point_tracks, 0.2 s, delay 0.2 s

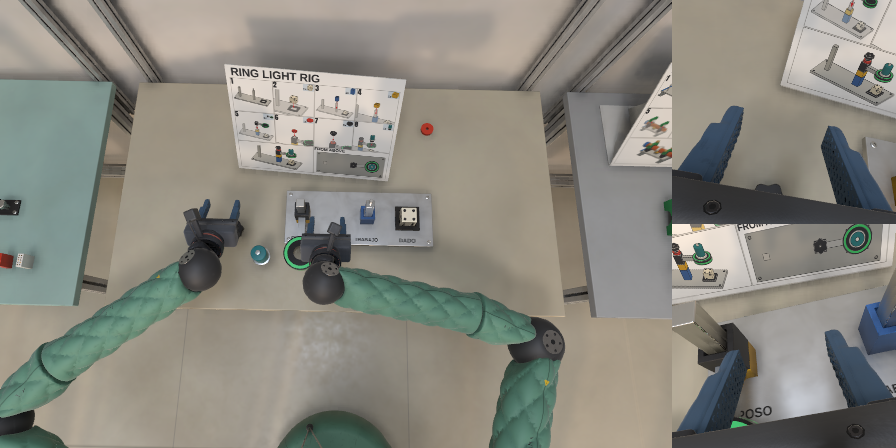R -21 -3 1020, 1 -59 80, 100 2 0, 62. L -276 -45 1012, 2 -66 75, 100 2 0, 62. Base. Camera 1106, 1 -25 -97
0: (324.6, 253.7, 0.924)
1: (309.4, 221.3, 1.021)
2: (343.1, 221.9, 1.020)
10: (209.0, 238.9, 0.922)
11: (237.9, 205.0, 1.012)
12: (204.2, 204.2, 1.012)
base: (0.000, 0.000, 0.000)

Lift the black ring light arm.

0: (295.3, 252.8, 0.924)
1: (282.7, 220.3, 1.020)
2: (316.5, 221.0, 1.020)
10: (200.1, 238.2, 0.928)
11: (229.7, 204.6, 1.018)
12: (196.2, 203.8, 1.018)
base: (0.000, 0.000, -0.001)
